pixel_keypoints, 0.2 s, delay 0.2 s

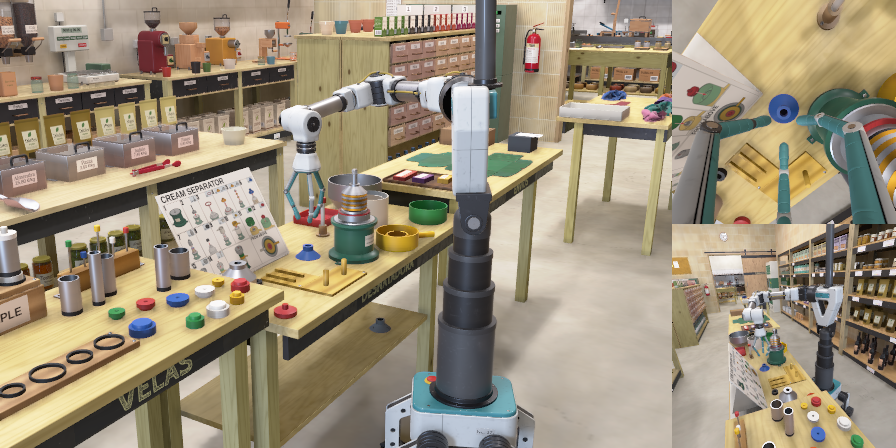R -87 -22 2274, 1 96 29, 96 7 -26, 45, tips 0 -29 200, 25 14 199, -25 15 199. Base. Camera 773, 0 -96 -29

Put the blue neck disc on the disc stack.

R470464509461519509481521509t500500500i500500500m501500500 B500500500
